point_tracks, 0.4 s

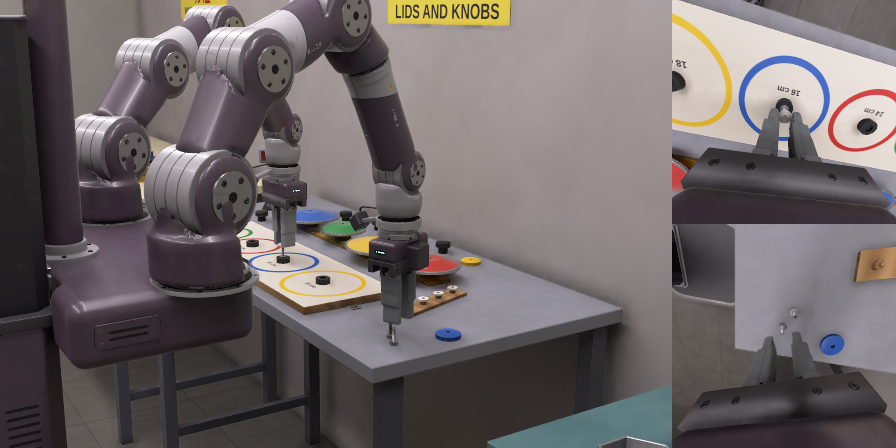R 97 137 1372, 1 97 24, 62 -19 76, 24. L -104 31 1783, 0 97 23, -55 -19 81, 18. Base. Camera 512, -1 -97 -24
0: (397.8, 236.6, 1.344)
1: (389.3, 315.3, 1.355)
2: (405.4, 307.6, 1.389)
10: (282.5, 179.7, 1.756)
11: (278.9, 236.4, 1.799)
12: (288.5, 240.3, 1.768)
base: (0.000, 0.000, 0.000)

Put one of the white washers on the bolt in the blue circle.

10: (282.8, 185.2, 1.758)
11: (279.9, 242.0, 1.798)
12: (288.1, 245.3, 1.772)
